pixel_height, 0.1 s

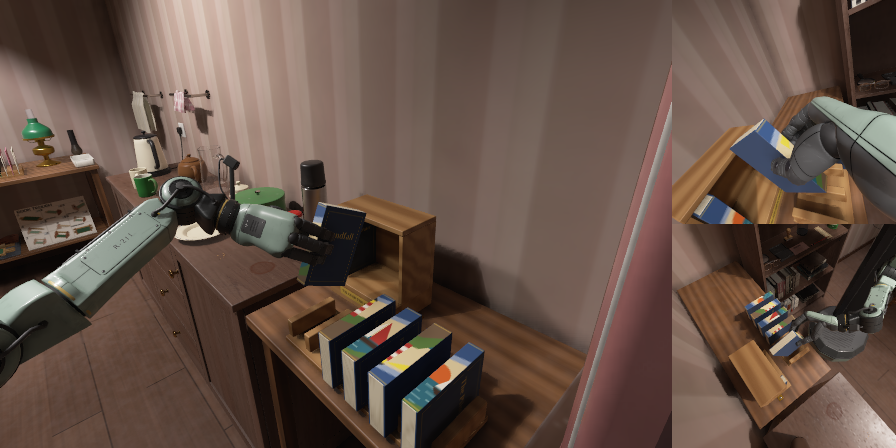R -49 310 646, 67 53 52, 64 -4 -77, 23, tips 20 34 148, 26 76 150, 5 76 149, -16 74 145. Camera 525, -2 40 91, 100 6 0

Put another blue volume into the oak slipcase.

R323230225517500479485t502537486i500476491m501491496r500497499
